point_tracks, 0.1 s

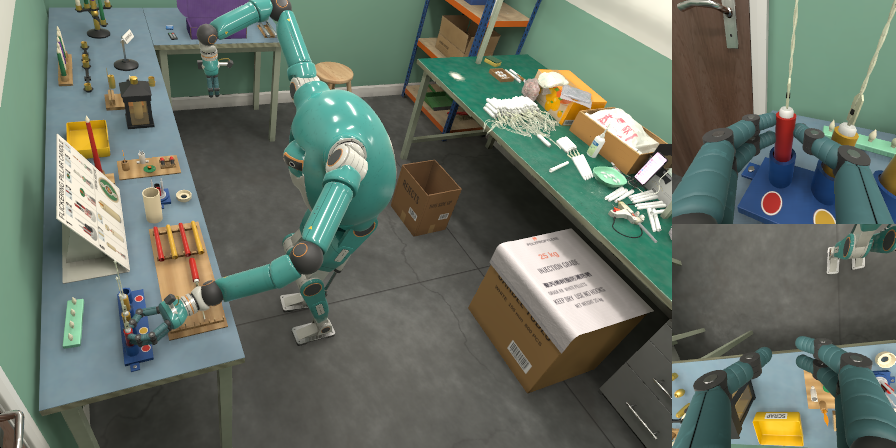R -478 -521 1903, -10 63 77, 25 77 -59, 26, tips 0 -22 145, 12 21 146, -12 21 146. L -543 292 1301, -80 39 -46, -60 -63 50, 16, tips 0 18 145, 12 -15 146, -12 -15 146. Base. Camera 1260, 14 -72 -67
0: (209.3, 62.4, 1.811)
1: (211.8, 86.0, 1.917)
2: (212.9, 93.1, 1.890)
3: (0.000, -0.022, 0.145)
4: (0.012, 0.021, 0.146)
5: (-0.012, 0.021, 0.146)
10: (173.9, 311.0, 1.356)
11: (128.6, 327.5, 1.310)
12: (133.8, 337.3, 1.292)
13: (0.000, 0.018, 0.145)
14: (0.012, -0.015, 0.146)
15: (-0.012, -0.015, 0.146)
base: (0.000, 0.000, 0.000)

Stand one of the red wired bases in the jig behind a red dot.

0: (209.4, 62.4, 1.811)
1: (211.8, 86.0, 1.917)
2: (212.9, 93.1, 1.890)
10: (174.0, 312.2, 1.360)
11: (130.0, 330.7, 1.311)
12: (133.0, 336.5, 1.300)
13: (0.000, 0.005, 0.139)
14: (0.012, -0.004, 0.142)
15: (-0.012, -0.004, 0.142)
